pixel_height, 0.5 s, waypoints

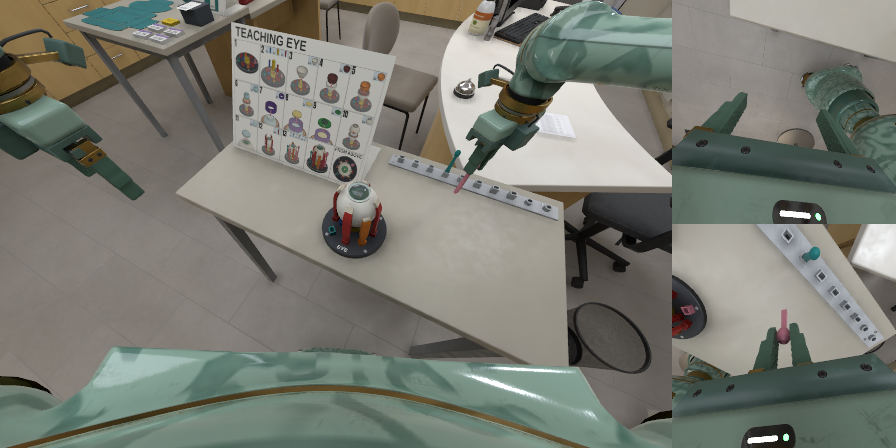R 293 340 350, 0 100 1, 88 -1 47, 17. L -348 257 237, 0 100 -1, 89 -1 -45, 96. Base. Camera 478, 0 86 52, 100 0 0

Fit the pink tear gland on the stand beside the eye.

R421179138499395500483 L108177221 B500500500
